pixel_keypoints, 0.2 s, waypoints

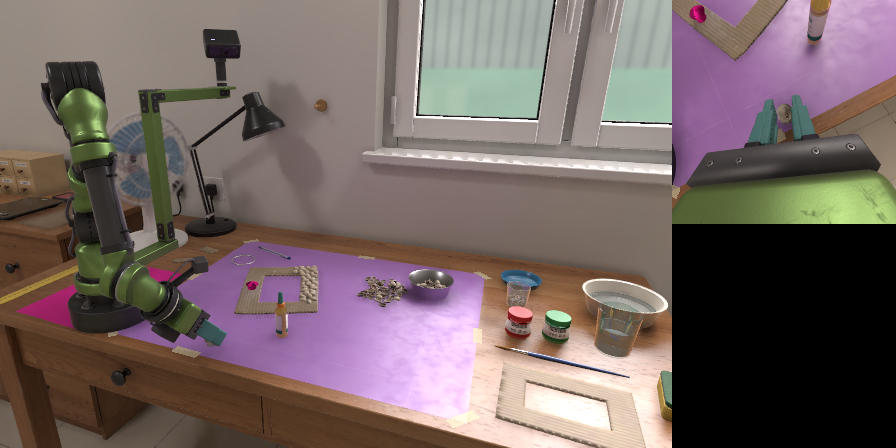R -233 207 835, 41 55 72, 77 21 -60, 24. Camera 502, 0 -95 -32

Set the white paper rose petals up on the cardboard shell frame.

R362570556396609546407616554
